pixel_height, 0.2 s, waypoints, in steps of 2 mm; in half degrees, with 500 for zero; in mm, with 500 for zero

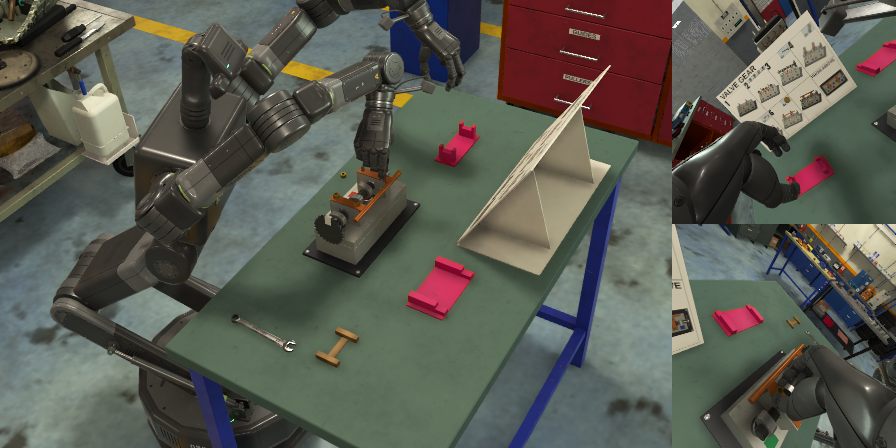R 21 1127 1426, 0 100 -1, -24 -1 -97, 3, tips 16 34 125, 16 59 126, 7 44 66, -10 42 59, -22 41 53. L 165 1057 1664, 0 100 0, -82 0 58, 46, tips 14 -16 125, 24 -76 125, 6 -77 125, -10 -40 66, -21 -39 59. Camera 2119, -5 67 74, 100 7 0

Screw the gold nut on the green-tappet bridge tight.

R382171496500452501502t500498500i499502500m500500500r500500500l501500499 L438080531500500500501t500500499i500500500m500500500r500500499l500500500
